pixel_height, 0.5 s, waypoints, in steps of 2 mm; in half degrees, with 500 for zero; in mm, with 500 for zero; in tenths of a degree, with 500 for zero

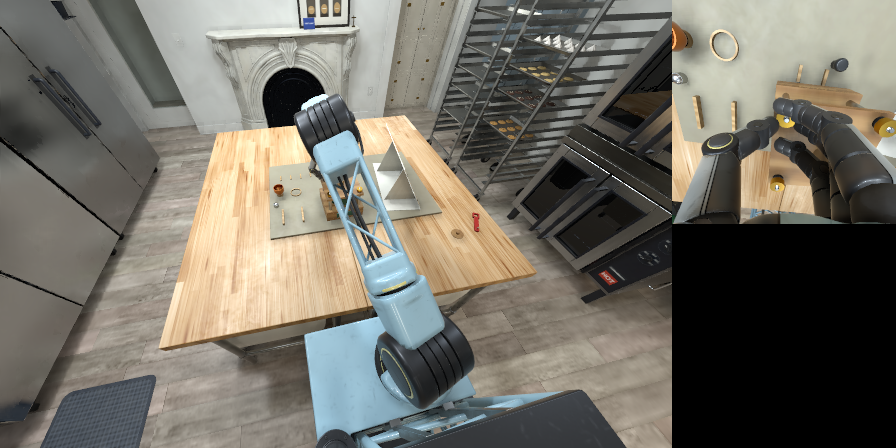R -62 703 896, 0 100 0, 95 0 30, 18, tips 0 -18 175, 30 -5 172, 0 23 178, -30 -3 172. Base. Camera 1791, 0 77 64, 100 0 0

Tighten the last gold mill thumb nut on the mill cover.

R324173544500454500525t500485500i500532506m500511500r500526506 B500500500
